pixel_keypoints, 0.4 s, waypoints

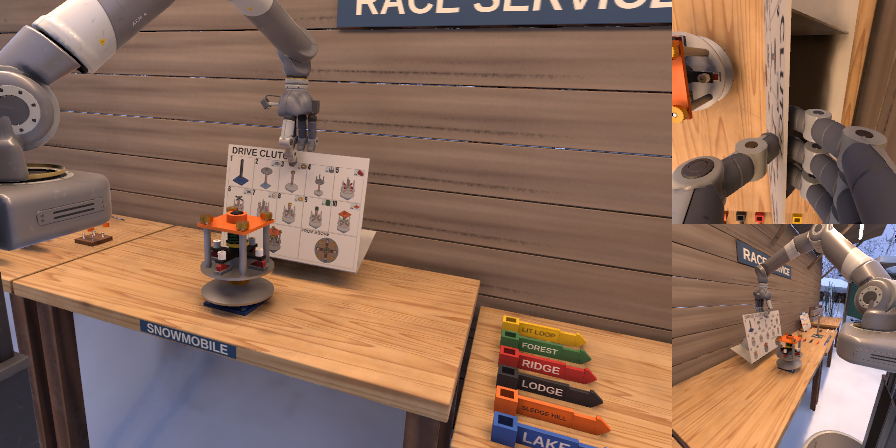R -111 -182 1209, -4 96 27, 38 -23 90, 0, tips 0 -15 175, 30 6 178, 0 7 177, -30 8 178. Base. Camera 496, 5 -96 -27

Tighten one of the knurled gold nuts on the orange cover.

R406353537404419536408417536t500510496i500493497m500498499r500493497 B500500500
